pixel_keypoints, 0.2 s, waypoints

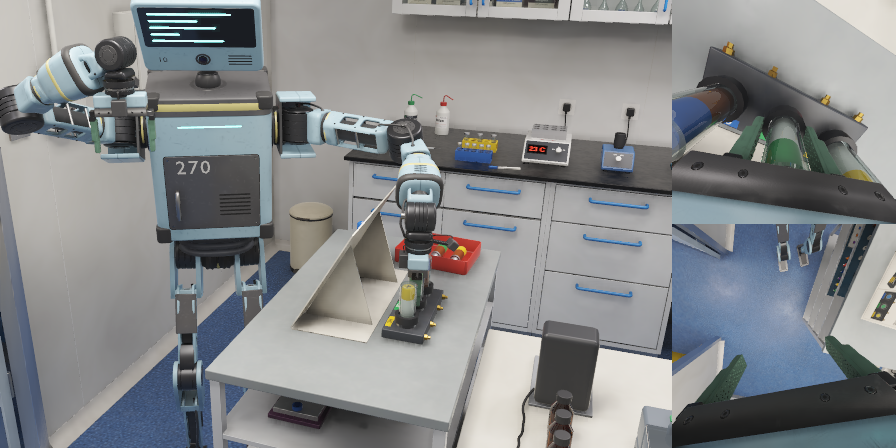R -481 -177 1581, -1 93 36, 99 -5 15, 110. L 197 176 1712, -1 93 36, -9 36 -93, 55. Base. Camera 840, 1 -93 -36

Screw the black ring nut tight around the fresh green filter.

R285304500 L581538500572612506584596495 B500500500
